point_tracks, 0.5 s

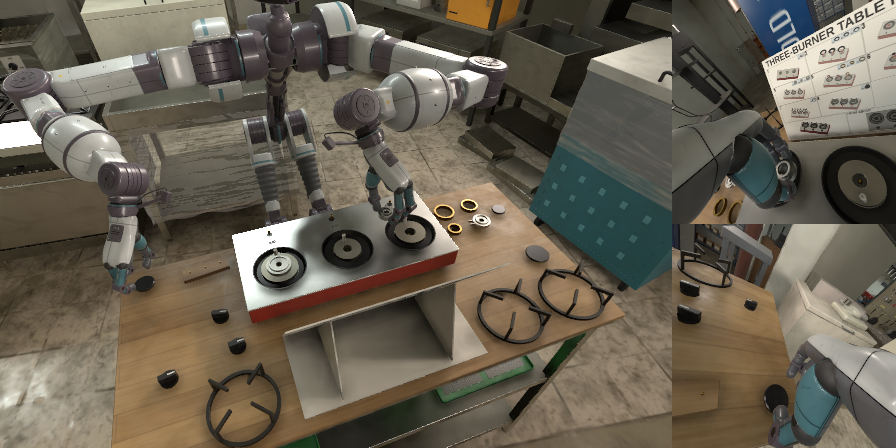R -500 136 992, 2 72 69, -19 68 -71, 32, tips 24 22 136, 24 94 137, 8 54 93. L 124 -33 961, 2 72 70, -77 -44 47, 32, tips 20 -30 153, 33 -83 155, 8 -82 154. Base. Camera 817, -2 -71 -70
0: (119.8, 244.2, 0.909)
1: (143.9, 268.8, 1.011)
2: (132.9, 284.6, 0.974)
3: (0.024, 0.022, 0.136)
4: (0.024, 0.094, 0.137)
5: (0.008, 0.054, 0.093)
10: (389.3, 169.8, 0.877)
11: (376.8, 205.0, 0.973)
12: (394.3, 213.9, 0.948)
13: (0.020, -0.030, 0.153)
14: (0.033, -0.083, 0.155)
15: (0.008, -0.082, 0.154)
base: (0.000, 0.000, 0.000)

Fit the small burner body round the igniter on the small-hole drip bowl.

0: (119.7, 244.3, 0.910)
1: (144.0, 268.7, 1.012)
2: (132.8, 284.7, 0.975)
5: (0.008, 0.054, 0.094)
10: (350.2, 199.9, 0.863)
11: (343.0, 236.1, 0.950)
12: (358.1, 238.3, 0.943)
13: (0.022, -0.041, 0.151)
14: (0.033, -0.078, 0.153)
15: (0.008, -0.078, 0.153)
